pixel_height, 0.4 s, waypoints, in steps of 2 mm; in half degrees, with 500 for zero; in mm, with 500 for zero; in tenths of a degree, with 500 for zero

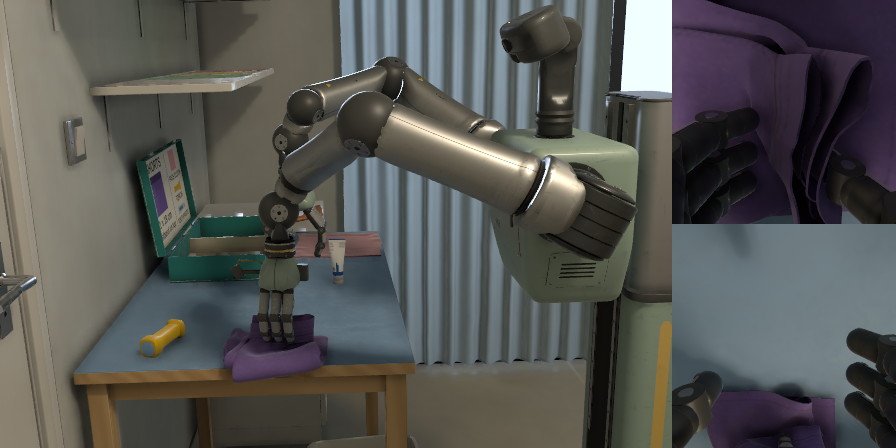R -99 415 1475, 1 100 -1, 100 -1 -2, 79, tips 0 -49 145, 23 47 147, 0 48 146, -23 47 147. L -119 522 1271, -1 100 -9, 17 9 98, 32, tips 0 26 145, 23 -24 147, 0 -24 147, -23 -24 147. Base. Camera 1352, -1 24 97, 100 3 0

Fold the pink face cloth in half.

R295246469500500500501t500500500i500500500m500500500r500501500 L282328415503500500511t500505500i500495500m500495500r500495500 B500500500
